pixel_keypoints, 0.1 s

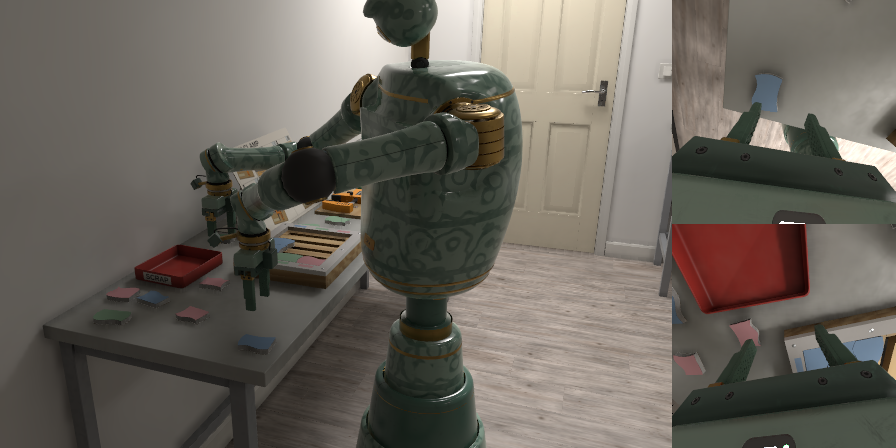R -304 32 1730, 1 94 34, 36 -32 87, 82. L -168 159 1386, 2 94 33, 30 -32 90, 61. Base. Camera 708, -1 -94 -33

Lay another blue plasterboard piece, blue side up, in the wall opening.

R384453501377526501396507501 L418530501429597501414619501 B514526500
